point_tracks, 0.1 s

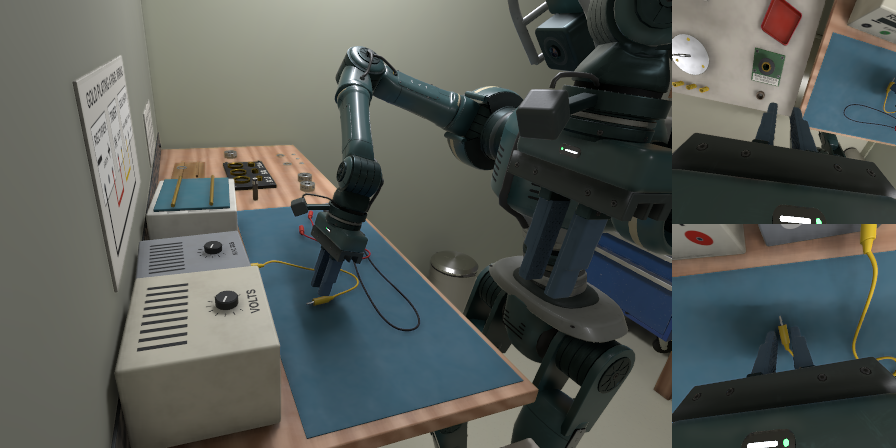R -26 110 761, -32 91 26, -45 -39 80, 20. L 182 43 361, -14 92 38, -34 -40 85, 20. Base. Camera 453, 5 -91 -41
0: (341.7, 223.3, 0.729)
1: (325.2, 289.5, 0.745)
2: (315.8, 278.3, 0.777)
10: (598.4, 133.9, 0.316)
11: (529.2, 261.8, 0.378)
12: (564.8, 285.1, 0.344)
base: (0.000, 0.000, 0.000)

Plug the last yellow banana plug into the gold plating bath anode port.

0: (343.1, 225.4, 0.732)
1: (326.7, 291.3, 0.747)
2: (317.2, 280.1, 0.779)
10: (598.2, 134.0, 0.316)
11: (529.1, 261.8, 0.378)
12: (564.7, 285.2, 0.344)
